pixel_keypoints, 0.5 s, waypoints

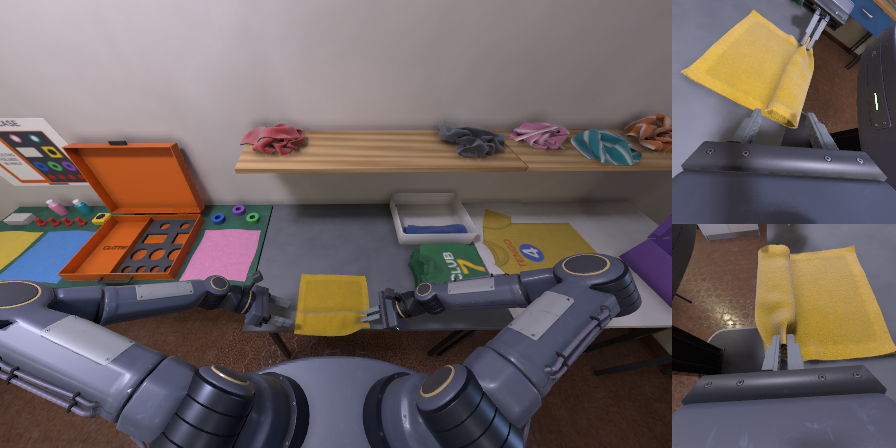R 95 304 730, -75 44 49, -1 -75 67, 8. L -153 277 697, 77 43 48, 27 46 -85, 64. Base. Head 0 48. Camera 773, 0 -67 -74

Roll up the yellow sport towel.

R560623501528642506528633497 L424617511456653524460613502 B500500500 E501500
